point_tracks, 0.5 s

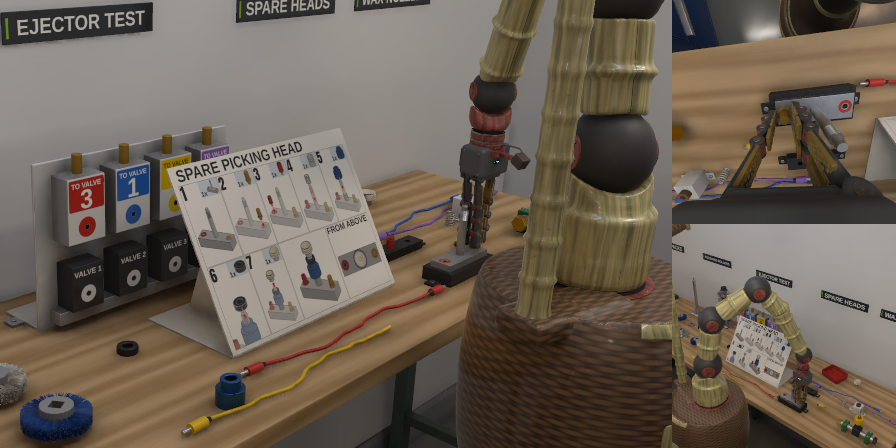R 269 19 1890, -7 94 33, -68 20 -71, 23. Base. Camera 692, 6 -94 -33
0: (482.1, 173.1, 1.851)
1: (481.3, 230.6, 1.905)
2: (468.2, 235.2, 1.875)
base: (0.000, 0.000, 0.000)

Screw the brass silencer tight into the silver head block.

0: (480.9, 173.0, 1.850)
1: (469.1, 229.1, 1.909)
2: (479.7, 236.7, 1.871)
